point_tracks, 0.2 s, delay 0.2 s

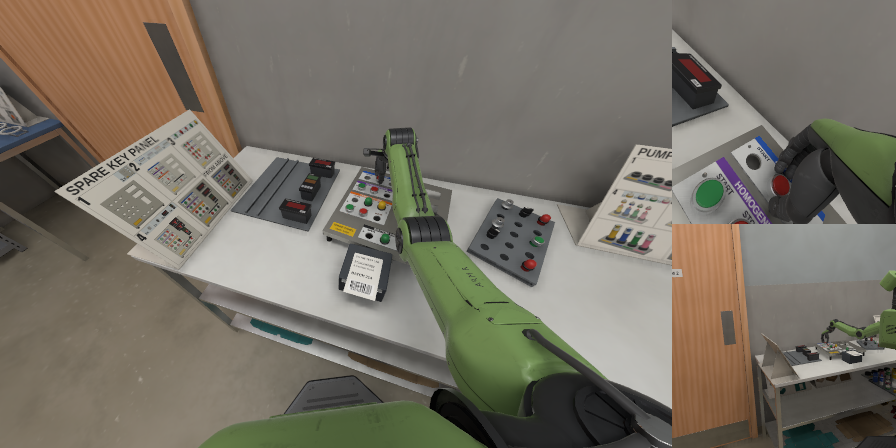R 158 -171 805, 0 65 76, 7 -76 64, 28, tips 14 25 124, 24 67 126, 7 69 125, -10 43 55. Base. Camera 583, 0 -65 -76
0: (384.6, 145.1, 0.713)
1: (379.3, 179.8, 0.789)
2: (378.5, 171.4, 0.820)
3: (0.014, 0.025, 0.124)
4: (0.024, 0.067, 0.126)
5: (0.007, 0.069, 0.125)
6: (-0.010, 0.043, 0.055)
base: (0.000, 0.000, 0.000)

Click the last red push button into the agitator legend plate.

0: (385.7, 141.1, 0.702)
1: (380.2, 176.0, 0.781)
2: (379.5, 168.9, 0.807)
3: (0.015, 0.032, 0.124)
4: (0.024, 0.065, 0.125)
6: (-0.010, 0.040, 0.066)
